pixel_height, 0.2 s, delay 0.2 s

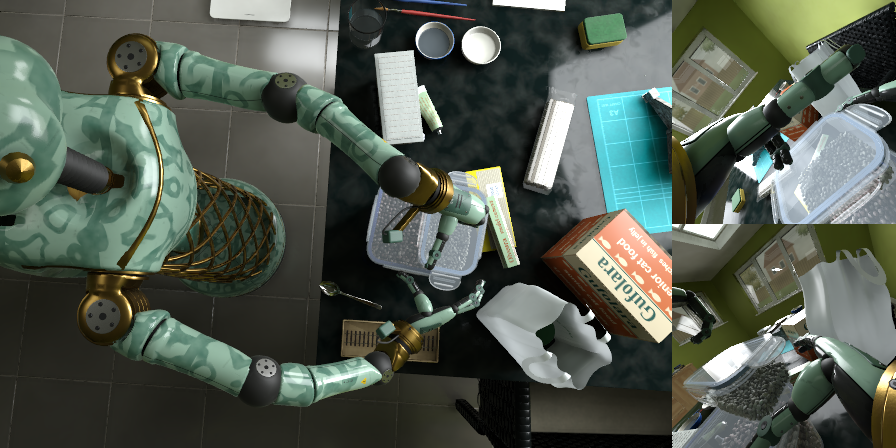R 179 913 13, 11 26 96, 99 0 -12, 81, tips 13 -31 89, 18 110 90, 4 110 91. L 200 831 100, 17 99 -3, -97 17 19, 14, tips 103 -3 28, 16 -28 86, 4 -30 85. Camera 1083, -1 99 11, 100 1 0

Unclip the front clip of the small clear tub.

R444258171500500500500t500500500i500500500m500500500 L461218252500500500501t500502499i500500500m500500500
